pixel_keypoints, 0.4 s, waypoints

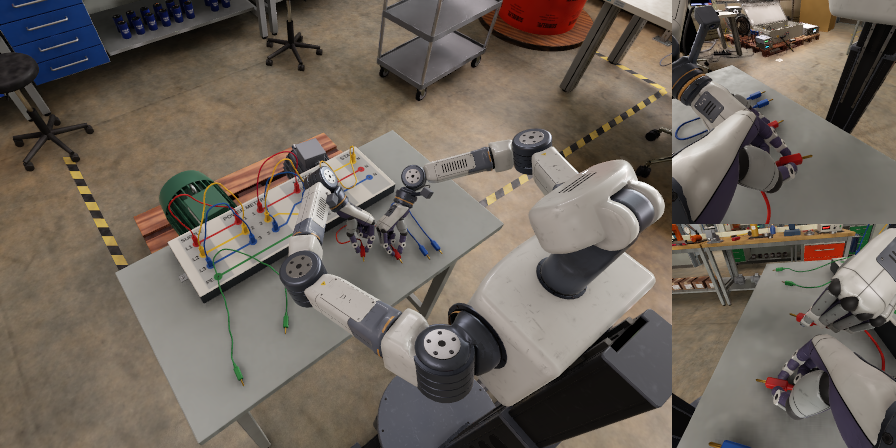R 177 80 1221, 21 94 27, -93 28 -24, 0, tips 16 36 122, 16 59 123, 7 44 71, -9 40 63, -21 39 57. L 75 68 1171, 6 95 30, -99 9 -9, 1, tips 16 -35 124, 16 -59 125, 7 -45 63, -10 -43 56, -22 -42 51. Base. Camera 1043, 2 -59 -81

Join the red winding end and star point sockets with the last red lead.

R552478493560535492557536494t500505499i501494499m500500495r500500496l500500497 L523474500522535500528534500t501489496i502511496m500500500r500500501l501501501 B500500500
